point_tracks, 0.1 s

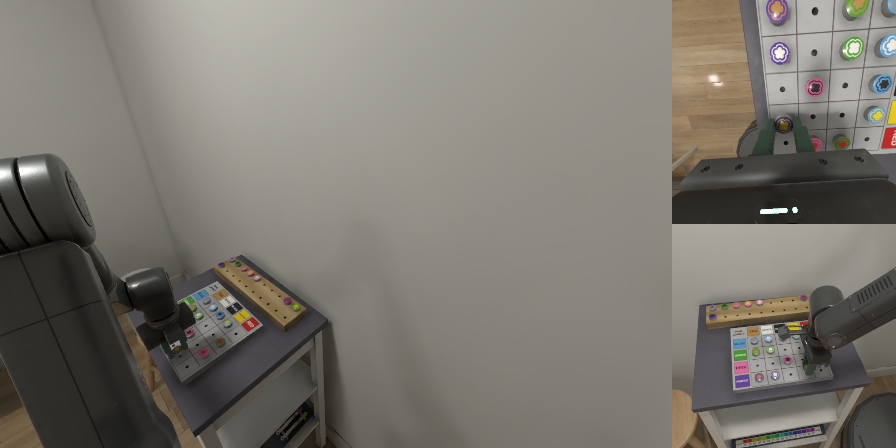R -415 326 715, -7 84 53, 66 -36 66, 25. Camera 685, 0 -87 -49
0: (163.8, 317.6, 0.651)
1: (167.0, 353.8, 0.700)
2: (184.8, 342.4, 0.729)

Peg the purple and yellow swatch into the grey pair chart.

0: (164.9, 320.6, 0.656)
1: (173.0, 353.0, 0.713)
2: (180.9, 347.9, 0.726)
